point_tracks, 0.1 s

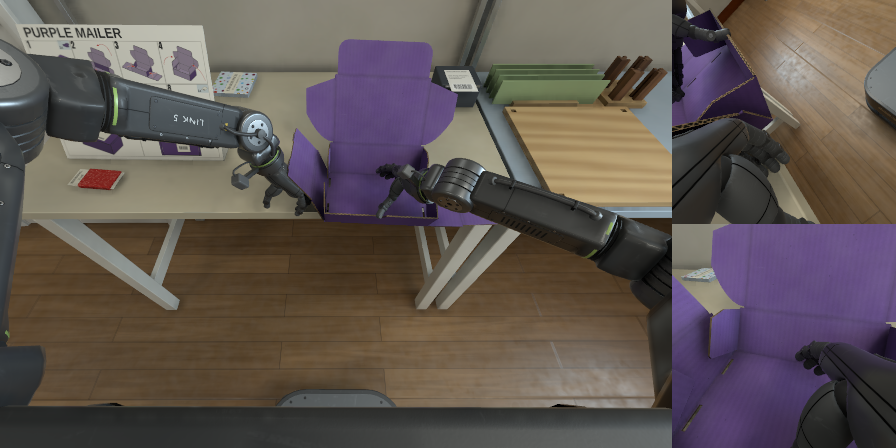R 89 -66 643, -65 43 63, 12 -76 64, 81, tips 12 -29 90, 18 108 92, 3 108 93, -11 108 90, -25 103 72. L -116 -36 646, -32 54 78, -95 -18 -26, 55, tips 12 -5 105, 17 -72 106, 4 -72 105, -10 -73 102, -23 -73 92. Base. Head 0 55. Camera 1373, 0 -56 -83
0: (420.7, 162.5, 0.568)
1: (374.5, 209.8, 0.611)
2: (376.0, 178.0, 0.676)
3: (0.012, -0.029, 0.090)
4: (0.018, 0.108, 0.092)
5: (0.003, 0.108, 0.093)
6: (-0.011, 0.108, 0.090)
7: (-0.025, 0.103, 0.072)
10: (294.0, 169.7, 0.553)
11: (265.3, 203.2, 0.636)
12: (299.0, 209.9, 0.656)
13: (0.012, -0.005, 0.105)
14: (0.017, -0.072, 0.106)
15: (0.004, -0.072, 0.105)
16: (-0.010, -0.073, 0.102)
17: (-0.023, -0.073, 0.092)
base: (0.000, 0.000, 0.000)
head: (0.003, 0.968)

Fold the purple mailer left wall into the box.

0: (420.3, 162.5, 0.568)
1: (374.2, 209.8, 0.611)
2: (375.8, 178.1, 0.676)
5: (0.003, 0.107, 0.093)
7: (-0.025, 0.103, 0.073)
10: (285.0, 169.8, 0.552)
11: (263.2, 204.2, 0.642)
12: (293.5, 209.8, 0.654)
13: (0.012, -0.008, 0.105)
14: (0.017, -0.068, 0.106)
15: (0.004, -0.067, 0.105)
16: (-0.010, -0.068, 0.102)
17: (-0.024, -0.068, 0.092)
